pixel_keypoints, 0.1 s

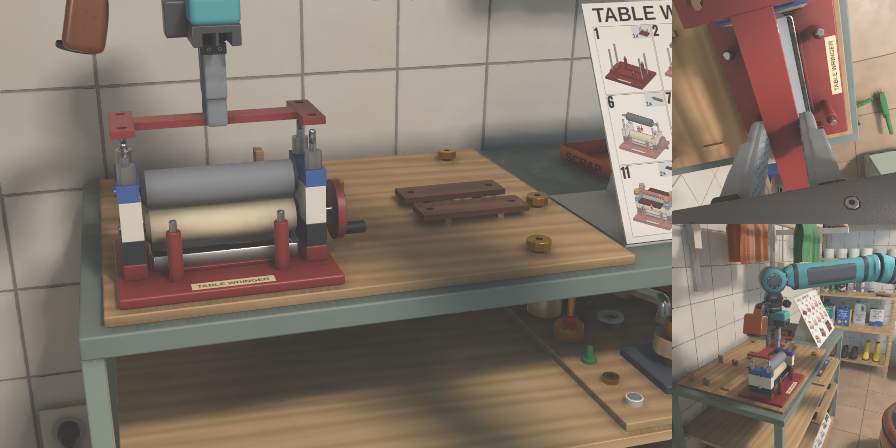R -124 -116 894, 1 94 35, 25 34 -91, 26. Camera 1149, -1 -94 -35

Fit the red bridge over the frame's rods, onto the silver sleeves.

R372157502377329499382342504
